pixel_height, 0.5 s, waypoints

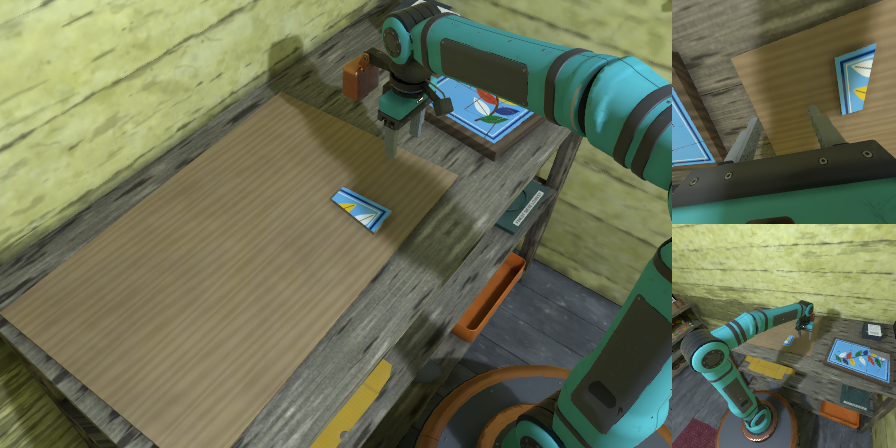R 128 762 859, 1 100 0, -65 1 -76, 66. Camera 856, 0 76 65, 100 0 0

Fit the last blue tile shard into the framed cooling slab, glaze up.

R358190055499501501500
